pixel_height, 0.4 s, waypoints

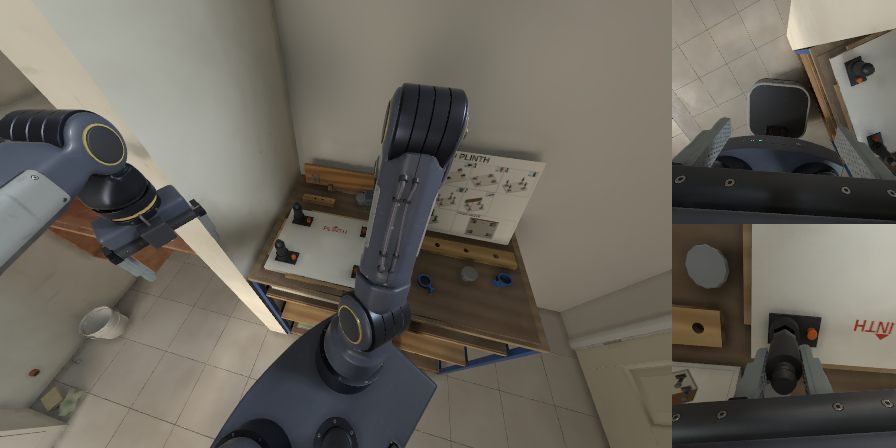R 147 609 492, 1 100 1, -100 1 7, 32. L -285 361 214, 0 100 0, 69 0 73, 110. Base. Head -46 52. Camera 727, 0 79 61, 100 0 0

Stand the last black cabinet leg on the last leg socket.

R376222098500500500494 L182251366500500500500 B500500500 E500500
